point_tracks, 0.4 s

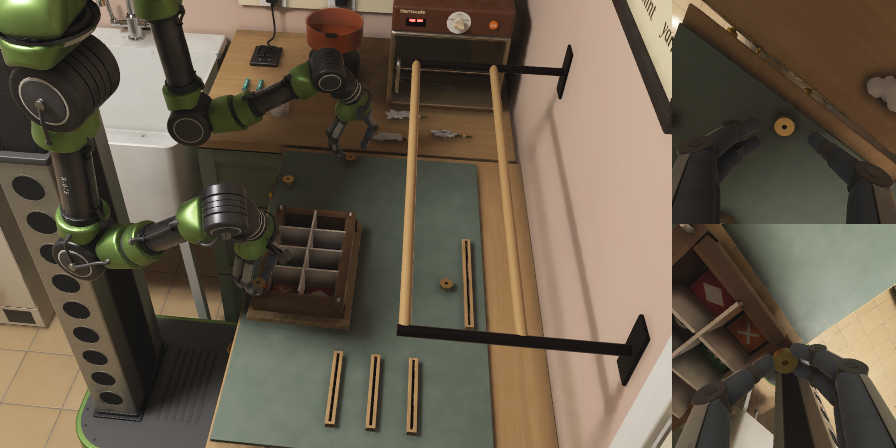R -146 108 1319, -4 75 66, -60 52 -61, 16, tips 0 -18 144, 12 15 146, -12 15 146. L 37 -189 1692, -5 74 68, 90 -26 34, 51, tips 0 35 146, 12 -33 147, -12 -33 147. Base. Camera 1091, 1 -72 -69
0: (255.3, 233.3, 1.239)
1: (264.1, 274.7, 1.330)
2: (251.5, 285.5, 1.308)
3: (0.000, -0.018, 0.144)
4: (0.012, 0.015, 0.146)
5: (-0.012, 0.015, 0.146)
10: (353.3, 103.3, 1.611)
11: (363.1, 142.2, 1.704)
12: (337.0, 148.6, 1.680)
13: (0.000, 0.035, 0.146)
14: (0.012, -0.033, 0.147)
15: (-0.012, -0.033, 0.147)
base: (0.000, 0.000, 0.000)

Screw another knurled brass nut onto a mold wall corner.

0: (255.3, 233.3, 1.239)
1: (261.6, 276.8, 1.325)
2: (254.1, 283.2, 1.312)
3: (0.000, -0.004, 0.139)
4: (0.012, 0.006, 0.143)
5: (-0.012, 0.006, 0.143)
10: (353.3, 105.7, 1.617)
11: (363.2, 144.1, 1.711)
12: (337.2, 150.7, 1.686)
14: (0.012, -0.033, 0.146)
